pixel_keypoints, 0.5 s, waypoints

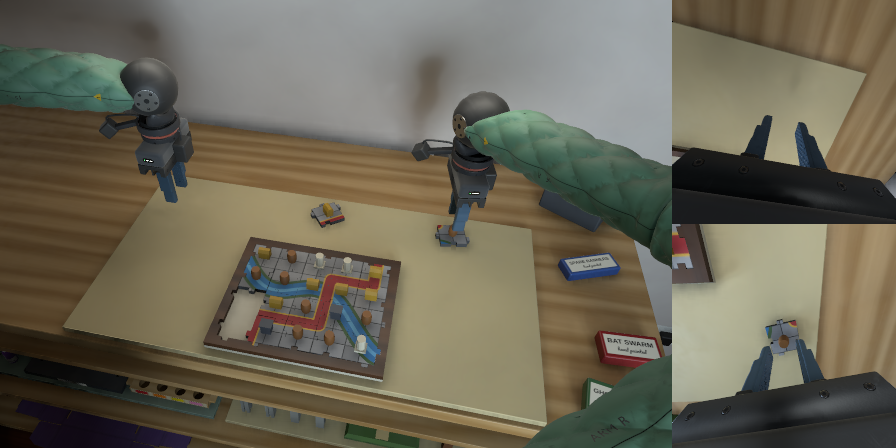R 222 -14 965, -2 71 71, 1 -71 71, 34. L -295 -66 967, -1 71 70, 20 -69 70, 34. Camera 733, 2 -71 -70

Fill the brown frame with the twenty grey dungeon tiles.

R628433525
